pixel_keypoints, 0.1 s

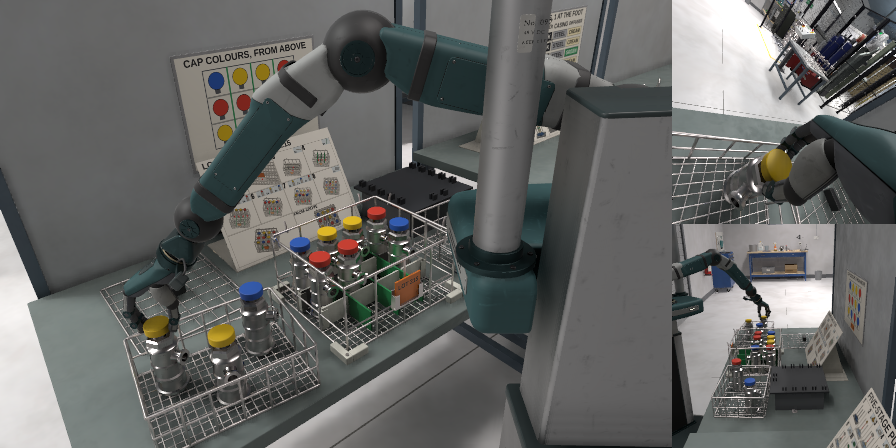R -318 178 871, 5 88 46, -99 -2 16, 40, tips 15 18 124, 24 73 125, 6 71 125. Base. Camera 1443, -6 -88 -46

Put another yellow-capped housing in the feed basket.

R302569489333648503309648495t500507499i499496499m500498499 B500500500
